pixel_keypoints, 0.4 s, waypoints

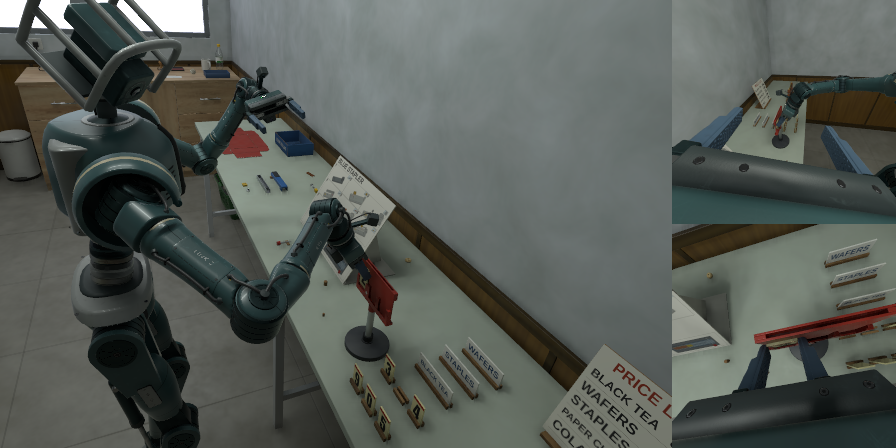R 64 113 1066, 40 66 63, 40 49 -77, 40. L -145 -280 1161, 55 59 -58, -83 42 -36, 110. Base. Camera 1658, 7 -86 -50

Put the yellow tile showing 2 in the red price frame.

R505525505518560507530582502 L426317500 B500500500
